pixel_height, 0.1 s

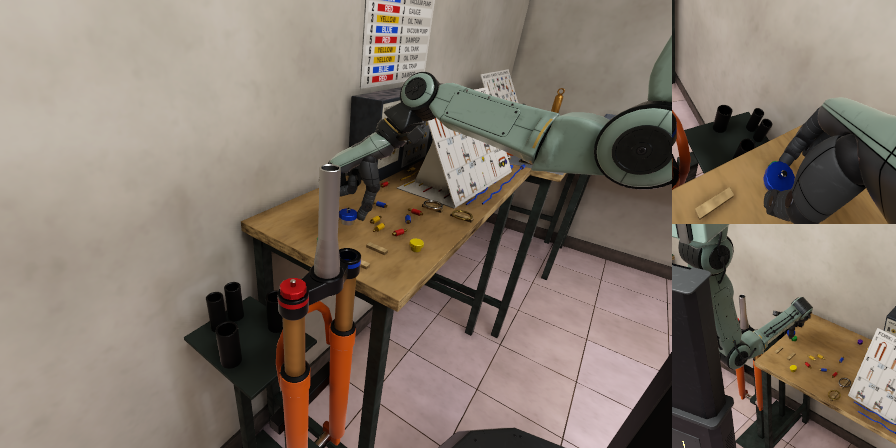R 37 330 665, -2 99 -13, -99 0 16, 18, tips 19 30 148, 20 81 149, 8 54 76, -13 51 67. Base. Camera 622, 2 48 88, 100 -3 0

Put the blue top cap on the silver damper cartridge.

R347211314499500500485t501516496i502484496m500500500r500500500 B500500500
